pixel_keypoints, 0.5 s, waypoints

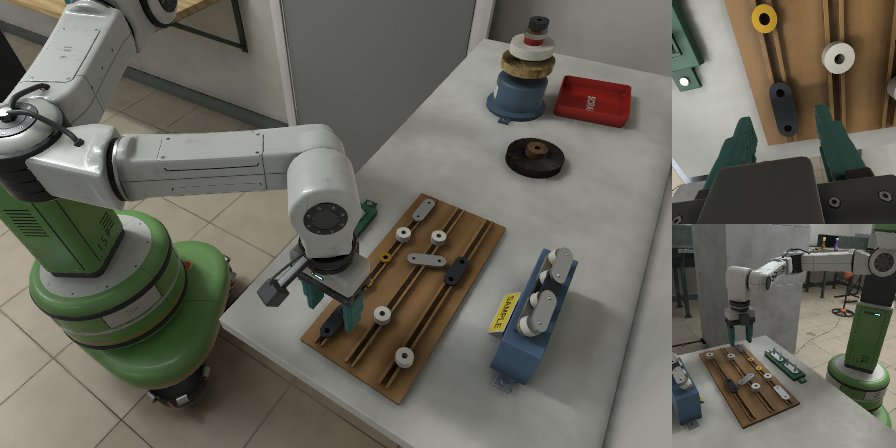R -3 122 627, 5 68 73, 81 40 -43, 56. Base. Camera 593, -5 -68 -73

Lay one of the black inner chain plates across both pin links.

R493564531485624518511649536
